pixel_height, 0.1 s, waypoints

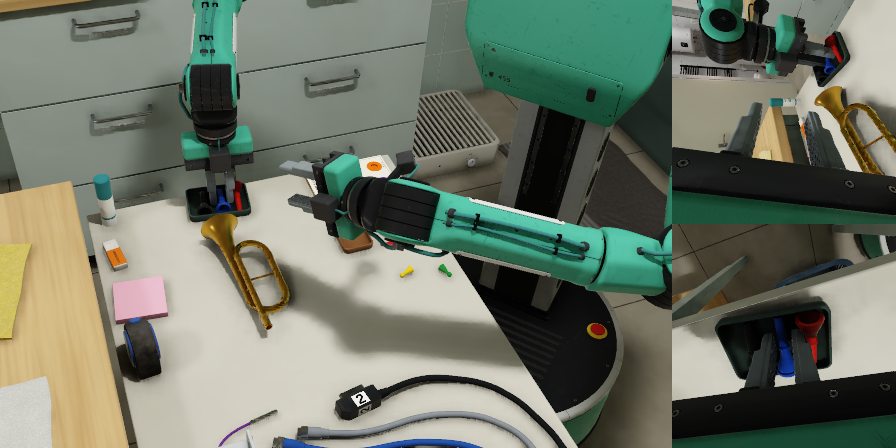R -158 945 1067, 2 100 -9, 97 0 23, 17. L -30 785 915, -72 33 61, 24 94 -23, 44. Camera 963, 3 68 73, 100 -4 0

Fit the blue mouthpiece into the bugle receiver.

R221195018500500500483 L293183178500500500500
